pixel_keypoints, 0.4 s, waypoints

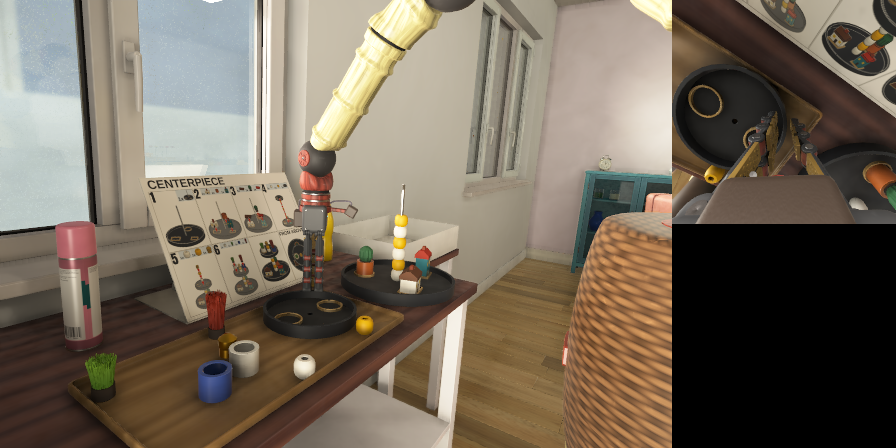R -52 130 933, -4 98 19, 2 -18 98, 20. Base. Camera 361, 4 -98 -19

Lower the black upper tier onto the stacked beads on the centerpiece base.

R478520506476600506477591506 B500500500
